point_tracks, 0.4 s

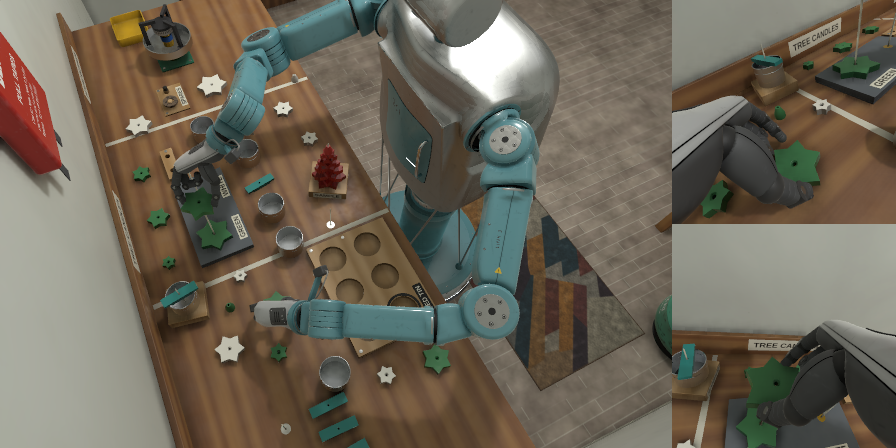R -292 -51 996, -4 83 56, -100 -8 5, 34, tips 15 13 124, 15 78 125, 7 45 63. L -132 178 1034, -6 5 100, 99 -13 6, 40, tips 15 -8 124, 15 -84 125, 6 -43 74. Base. Camera 1017, 0 -49 -87
0: (189.5, 146.9, 0.928)
1: (209.5, 199.9, 0.994)
2: (184.5, 197.9, 0.997)
3: (0.015, 0.013, 0.124)
4: (0.015, 0.078, 0.125)
5: (0.007, 0.045, 0.063)
10: (270.4, 312.0, 0.914)
11: (288.4, 302.3, 1.035)
12: (261.1, 306.1, 1.032)
13: (0.015, -0.008, 0.124)
14: (0.015, -0.084, 0.125)
15: (0.006, -0.043, 0.074)
base: (0.000, 0.000, 0.000)

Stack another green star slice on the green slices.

0: (191.8, 152.9, 0.943)
1: (207.7, 204.5, 1.010)
2: (190.2, 203.1, 1.011)
3: (0.015, 0.025, 0.123)
4: (0.016, 0.067, 0.125)
10: (271.4, 313.9, 0.925)
11: (289.3, 304.1, 1.046)
12: (261.8, 307.9, 1.043)
15: (0.006, -0.043, 0.075)
